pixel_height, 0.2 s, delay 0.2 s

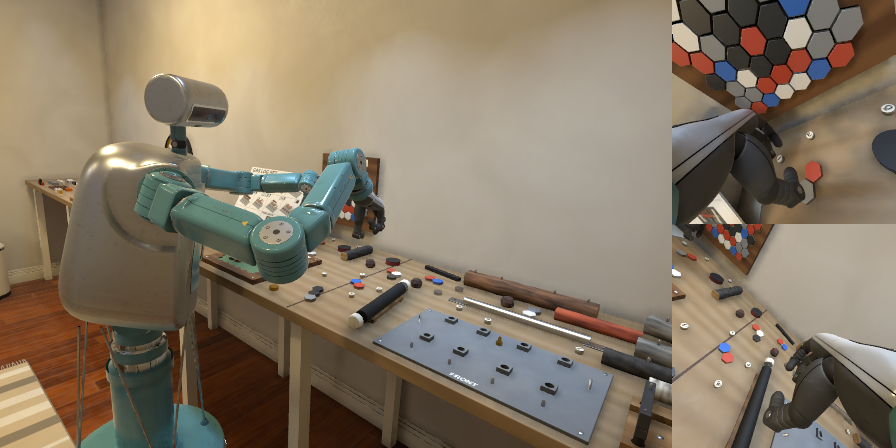R 95 256 970, 3 100 3, 69 -4 72, 23, tips 17 21 106, 16 73 107, 6 44 74. L -45 371 1559, 2 100 4, -29 4 -96, 23, tips 17 -21 106, 17 -73 107, 6 -44 74. Base. Camera 446, 1 22 97, 100 -5 0

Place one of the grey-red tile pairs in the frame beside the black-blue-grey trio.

R368237189500500500501t500500500i500500500m500500500 L320225075500500500500t500500500i500500500m500500500 B499510499
